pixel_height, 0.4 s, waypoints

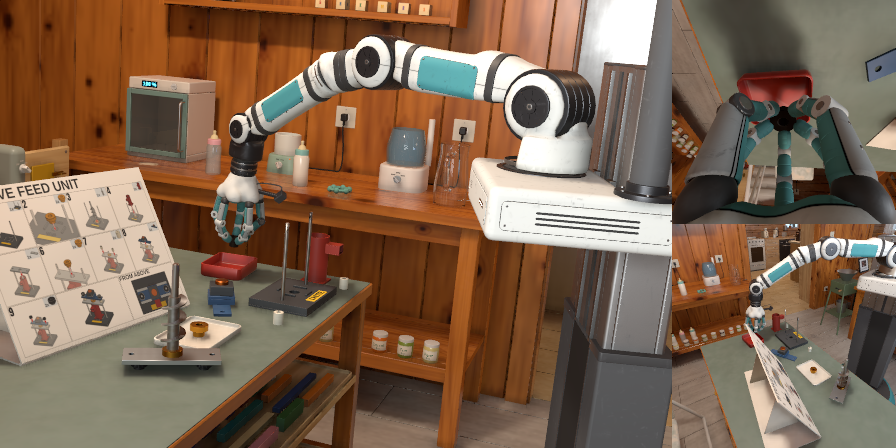R -195 470 1908, -8 99 8, -96 -5 -29, 27, tips 0 -22 146, 20 -6 145, 12 17 145, -12 17 145, -21 -7 146. Camera 565, 2 22 98, 100 -8 0

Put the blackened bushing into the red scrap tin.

R234238081501500502485t500519489i475505485m484480484r514477484l526510482
